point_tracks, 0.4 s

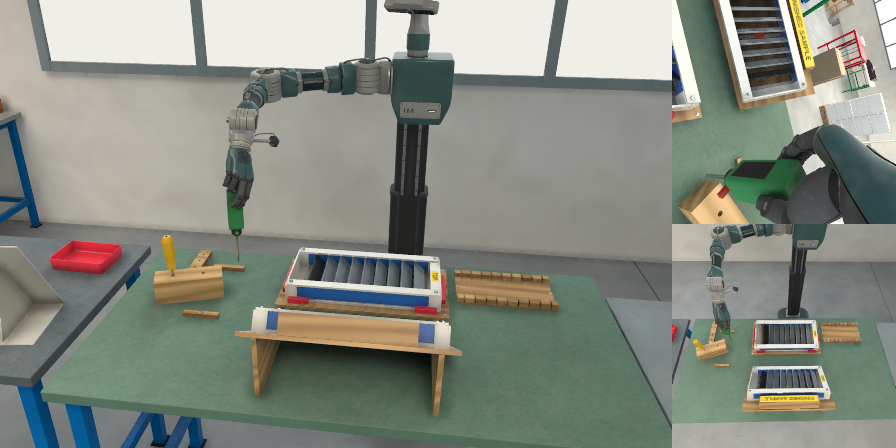R -280 -66 1596, -39 86 32, 40 47 -79, 35, tips 26 24 124, 22 75 126, 6 72 125, -10 42 56, -21 38 54. Base. Camera 926, 0 -90 -43
0: (248.4, 159.9, 1.558)
1: (230.9, 194.7, 1.617)
2: (236.0, 203.3, 1.574)
3: (0.026, 0.024, 0.124)
4: (0.022, 0.075, 0.126)
5: (0.006, 0.072, 0.125)
6: (-0.010, 0.042, 0.056)
7: (-0.021, 0.038, 0.054)
base: (0.000, 0.000, 0.000)

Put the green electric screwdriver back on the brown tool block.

0: (213.2, 162.0, 1.543)
1: (197.6, 197.8, 1.599)
2: (199.9, 204.3, 1.567)
3: (0.024, 0.059, 0.110)
4: (0.022, 0.053, 0.120)
5: (0.006, 0.058, 0.120)
6: (-0.010, 0.042, 0.057)
7: (-0.021, 0.038, 0.055)
